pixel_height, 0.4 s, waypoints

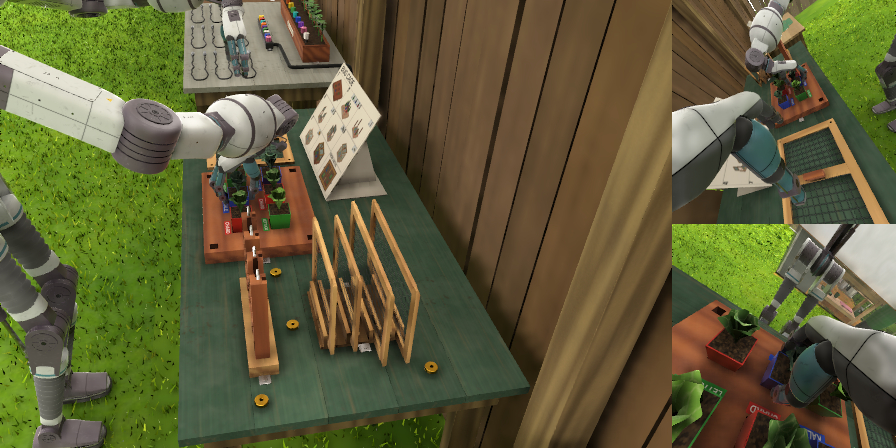R -241 866 1349, -1 100 1, -98 -1 -19, 49, tips 22 22 153, 34 91 154, 10 92 154. L -302 663 1808, 0 100 0, -36 0 93, 119, tips 22 14 152, 30 -130 154, 6 -130 154. Base. Camera 939, 2 58 82, 100 -3 0

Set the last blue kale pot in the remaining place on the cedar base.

R237195069502500496485t501510499i499495499m500496499 L234063276 B500499501
